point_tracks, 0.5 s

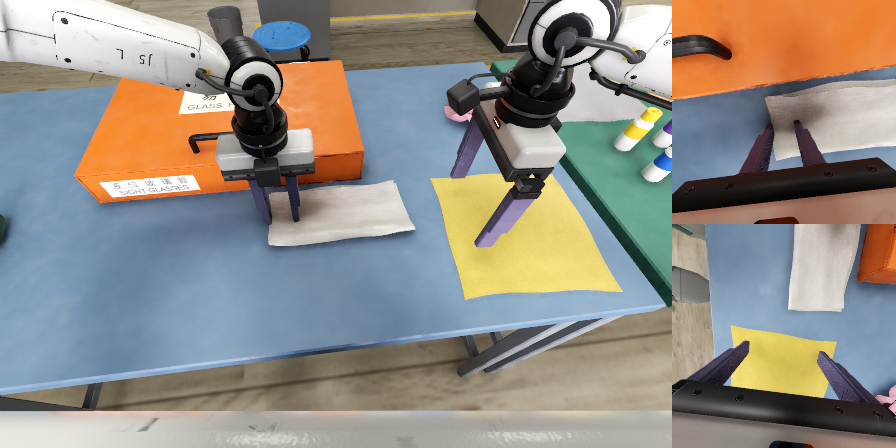R 213 -33 492, 0 57 82, -5 -82 57, 126. L -97 -17 558, 0 57 82, 99 -10 7, 38. Base. Head 0 55. Camera 461, 0 -57 -82
0: (504.4, 142.0, 0.394)
1: (485.9, 241.7, 0.450)
2: (457.8, 168.8, 0.534)
10: (269.3, 164.7, 0.460)
11: (297.0, 211.9, 0.560)
12: (264.4, 215.1, 0.556)
base: (0.000, 0.000, 0.000)
head: (-0.001, 0.959)

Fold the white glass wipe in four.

0: (504.1, 141.8, 0.394)
1: (485.7, 241.4, 0.450)
2: (457.7, 168.6, 0.534)
10: (270.0, 166.9, 0.464)
11: (295.1, 213.6, 0.564)
12: (267.2, 216.3, 0.560)
